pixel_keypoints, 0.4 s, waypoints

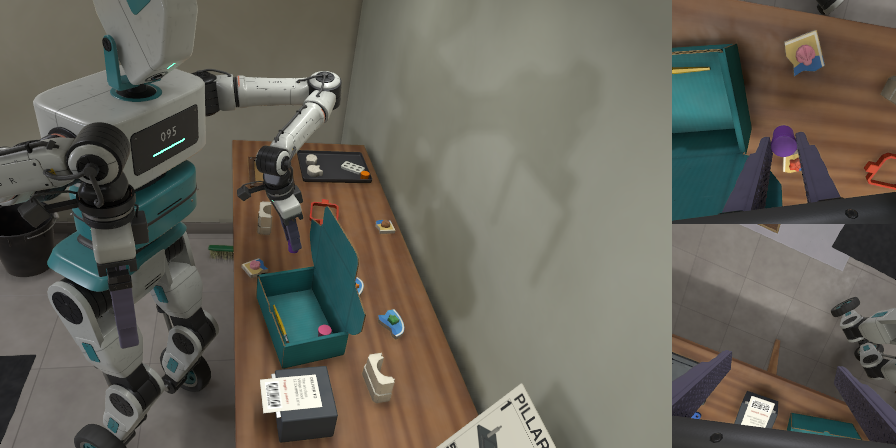R -320 122 781, -13 80 58, -40 -58 71, 128. L -110 43 1337, 12 71 69, -43 -59 68, 30. Base. Camera 955, 13 -80 -59

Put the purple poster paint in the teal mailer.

R278526500294673500283572500 L472530409477576412483593413 B500500500
